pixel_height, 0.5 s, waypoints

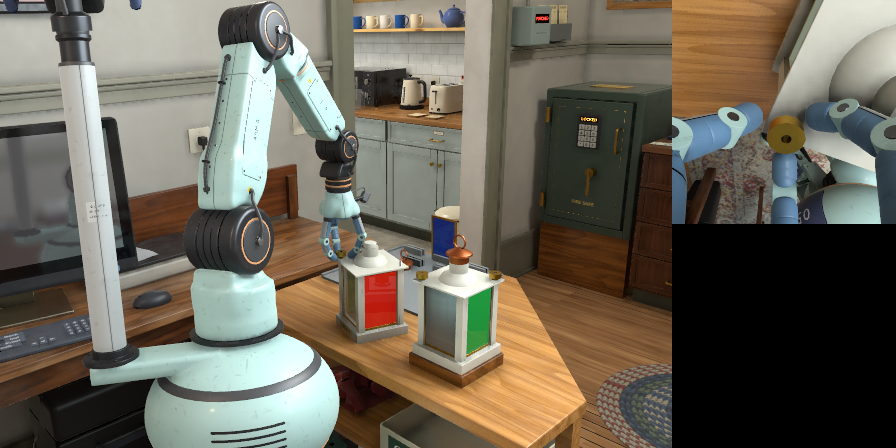R -4 511 1415, 1 100 0, 28 0 -96, 33, tips 0 -24 146, 21 12 146, -21 13 146. Base. Camera 693, -1 30 95, 100 3 0

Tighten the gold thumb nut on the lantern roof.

R339250183499381500501t500500500i500500500m499500500
